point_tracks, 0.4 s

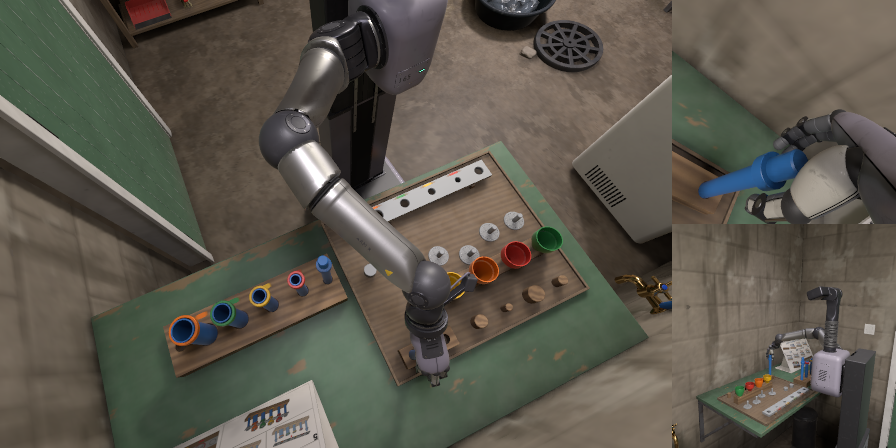R 168 237 637, 4 35 93, 20 91 -35, 45, tips 12 10 105, 20 68 105, 6 68 105, -8 34 55. Base. Camera 869, -3 -36 -93
0: (443.4, 351.9, 0.524)
1: (421.6, 334.0, 0.648)
2: (431.9, 371.4, 0.625)
3: (0.012, 0.010, 0.105)
4: (0.020, 0.068, 0.105)
5: (0.006, 0.068, 0.105)
6: (-0.008, 0.034, 0.055)
base: (0.000, 0.000, 0.000)

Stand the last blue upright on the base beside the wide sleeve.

0: (443.4, 352.2, 0.527)
1: (422.1, 335.6, 0.650)
2: (431.6, 370.2, 0.628)
3: (0.012, 0.014, 0.105)
4: (0.020, 0.064, 0.105)
5: (0.006, 0.064, 0.105)
6: (-0.008, 0.034, 0.054)
